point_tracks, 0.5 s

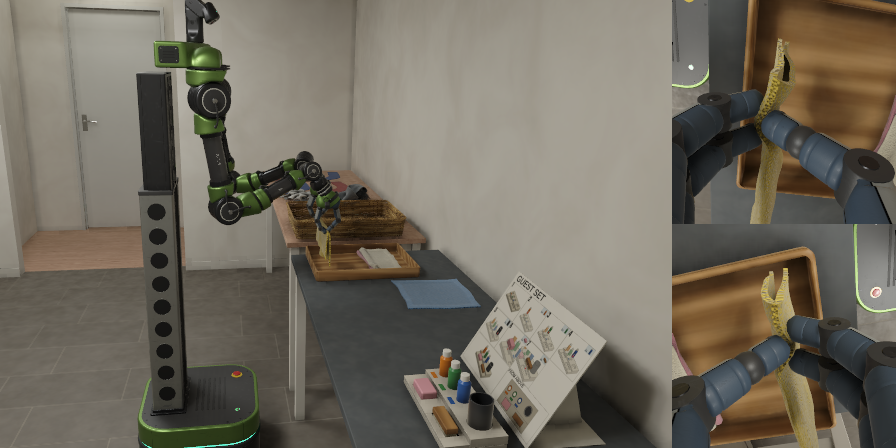R -34 21 2206, -3 96 28, -100 -1 -8, 0, tips 0 -5 142, 12 10 145, -12 10 145. L -65 -36 2393, -3 96 28, 97 -5 24, 0, tips 0 -5 141, 12 -20 145, -12 -20 145. Base. Camera 1632, 3 -96 -28
0: (327.1, 198.1, 2.172)
1: (328.8, 228.6, 2.207)
2: (323.6, 228.5, 2.205)
3: (0.000, -0.005, 0.142)
4: (0.012, 0.010, 0.145)
5: (-0.012, 0.010, 0.145)
10: (319.9, 186.2, 2.359)
11: (321.7, 214.3, 2.395)
12: (317.0, 214.5, 2.390)
13: (0.000, -0.005, 0.141)
14: (0.012, -0.020, 0.145)
15: (-0.012, -0.020, 0.145)
base: (0.000, 0.000, 0.000)

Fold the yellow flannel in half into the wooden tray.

0: (323.2, 200.9, 2.184)
1: (324.9, 231.1, 2.219)
2: (319.7, 231.1, 2.217)
3: (0.000, 0.007, 0.135)
4: (0.012, -0.003, 0.140)
5: (-0.012, -0.003, 0.140)
10: (316.0, 188.7, 2.370)
11: (317.9, 216.6, 2.407)
12: (313.2, 216.9, 2.402)
13: (0.000, -0.017, 0.133)
14: (0.012, -0.008, 0.142)
15: (-0.012, -0.006, 0.141)
